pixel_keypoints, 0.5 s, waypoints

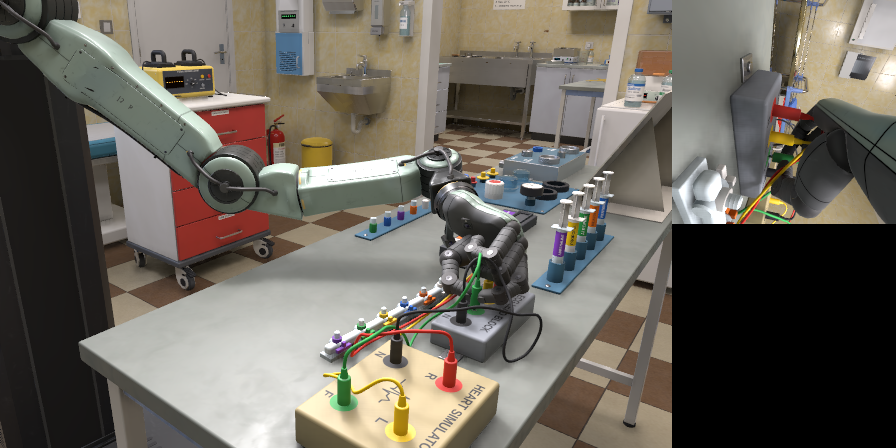R 174 96 701, -45 68 -58, 82 6 -57, 0, tips 22 44 127, 25 69 130, 8 53 78, -13 50 71. Base. Camera 375, 1 -94 -33

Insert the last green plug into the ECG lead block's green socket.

R659521504626617504641621504t503524485i505477483m500501498r500501497 B500500500
